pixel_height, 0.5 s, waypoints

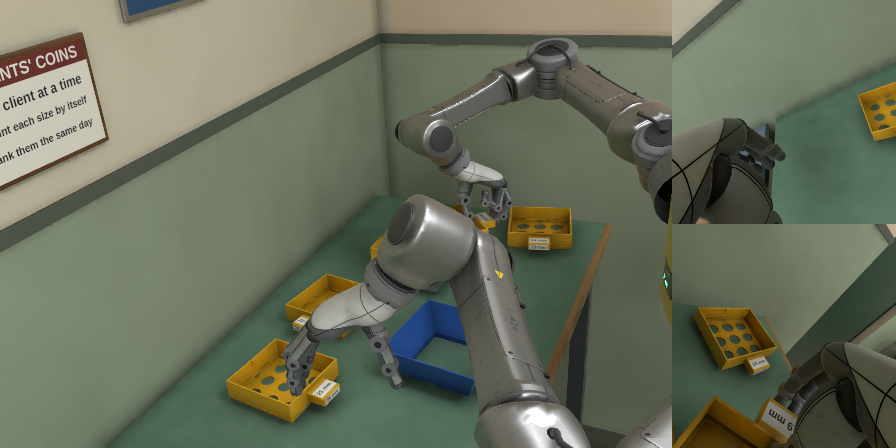R 243 665 1332, 1 100 0, 97 -1 24, 32, tips 14 25 134, 25 73 136, 6 73 135, -11 46 60. L -38 567 725, 0 100 0, 99 0 -15, 104, tips 9 10 133, 25 -112 135, 6 -113 135, -11 -113 131. Base. Camera 807, -4 44 90, 100 10 0

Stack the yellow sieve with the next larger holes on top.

R446222143501578501485t504543482i497477492m500481492r500500500 L348374240 B500500500
